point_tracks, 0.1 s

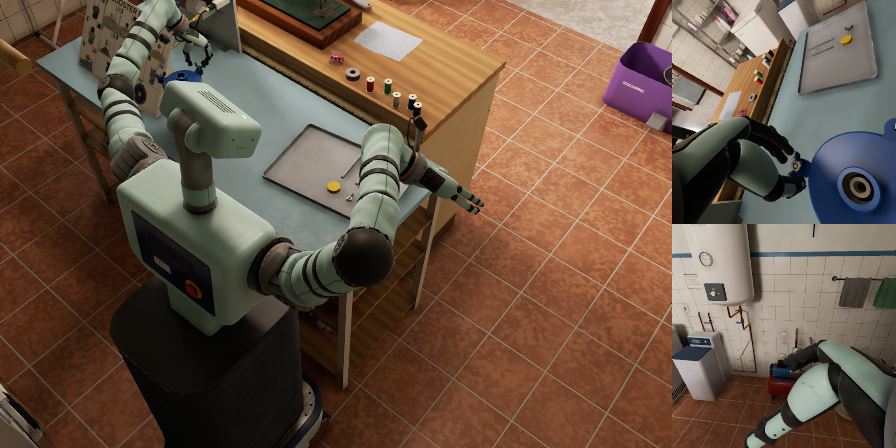R 250 -67 1276, 57 12 81, 59 63 -51, 81, tips 13 -10 103, 18 89 104, 3 90 105. L -409 -474 1877, -18 64 74, -95 8 -30, 25, tips 12 -21 104, 20 -59 105, 6 -58 105. Base. Camera 1438, 1 -62 -79
0: (433.2, 178.6, 1.178)
1: (443.0, 174.6, 1.301)
2: (477.6, 205.0, 1.250)
3: (0.013, -0.010, 0.103)
4: (0.018, 0.089, 0.104)
5: (0.003, 0.090, 0.105)
10: (196.6, 26.1, 1.787)
11: (188.1, 61.8, 1.870)
12: (203.7, 61.6, 1.883)
13: (0.012, -0.021, 0.104)
14: (0.020, -0.059, 0.105)
15: (0.006, -0.058, 0.105)
base: (0.000, 0.000, 0.000)

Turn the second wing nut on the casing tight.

0: (432.4, 179.2, 1.176)
1: (442.2, 175.0, 1.299)
2: (476.8, 205.5, 1.248)
10: (194.5, 21.4, 1.786)
11: (188.7, 61.2, 1.858)
12: (201.5, 57.2, 1.882)
14: (0.020, -0.058, 0.105)
